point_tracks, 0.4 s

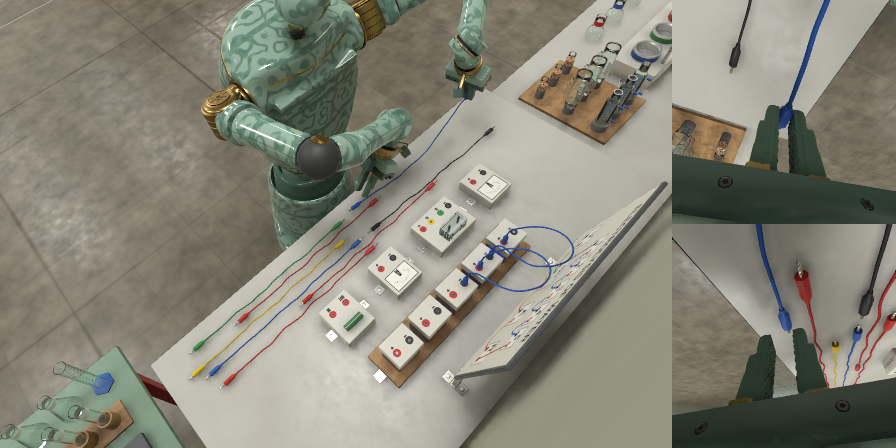R 75 -96 1244, -35 76 55, 62 63 -46, 18. L 379 -373 1270, 28 30 91, -79 -47 39, 10. Base. Camera 1854, -11 -51 -85
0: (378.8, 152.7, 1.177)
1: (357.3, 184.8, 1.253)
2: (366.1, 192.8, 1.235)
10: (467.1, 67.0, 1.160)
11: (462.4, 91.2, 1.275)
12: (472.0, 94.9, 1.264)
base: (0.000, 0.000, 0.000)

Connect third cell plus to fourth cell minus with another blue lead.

0: (377.4, 156.9, 1.182)
1: (356.0, 188.4, 1.258)
2: (364.6, 196.5, 1.240)
10: (467.1, 67.0, 1.160)
11: (464.0, 91.9, 1.274)
12: (470.4, 94.3, 1.266)
